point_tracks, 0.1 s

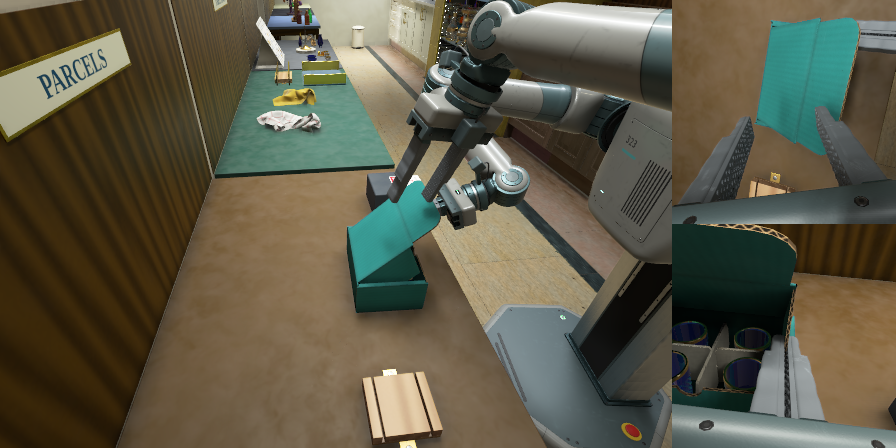R 126 -6 780, -95 29 15, -4 -57 82, 2. L 131 -53 594, -30 69 66, 89 -4 45, 64. Base. Camera 1338, 0 -80 -60
0: (443.9, 204.5, 0.763)
1: (391.9, 222.9, 0.772)
2: (390.2, 217.6, 0.789)
10: (447.1, 131.8, 0.515)
11: (430.3, 192.1, 0.613)
12: (391.3, 192.3, 0.576)
base: (0.000, 0.000, 0.000)

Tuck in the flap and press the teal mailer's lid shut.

0: (443.7, 204.6, 0.763)
1: (391.6, 222.8, 0.772)
2: (390.1, 217.9, 0.789)
10: (437.8, 128.9, 0.534)
11: (426.2, 190.2, 0.628)
12: (384.2, 184.6, 0.603)
